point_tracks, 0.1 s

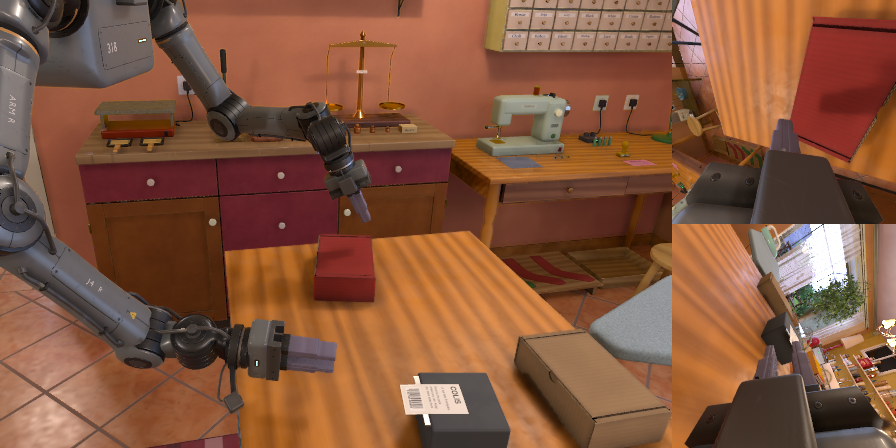R -13 210 823, 99 12 3, 11 -74 -67, 24. L 67 -20 1208, 42 83 36, -91 37 20, 0. Base. Camera 624, 2 -91 -42
0: (250.8, 347.3, 0.820)
1: (325.2, 363.9, 0.838)
2: (328.0, 348.3, 0.809)
10: (342.4, 169.5, 1.164)
11: (359.9, 216.2, 1.210)
12: (367.8, 212.9, 1.206)
base: (0.000, 0.000, 0.000)

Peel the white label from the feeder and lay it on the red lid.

0: (254.9, 365.0, 0.788)
1: (332.7, 380.8, 0.804)
2: (335.3, 361.4, 0.780)
10: (342.4, 169.6, 1.164)
11: (359.9, 216.2, 1.210)
12: (367.8, 213.0, 1.206)
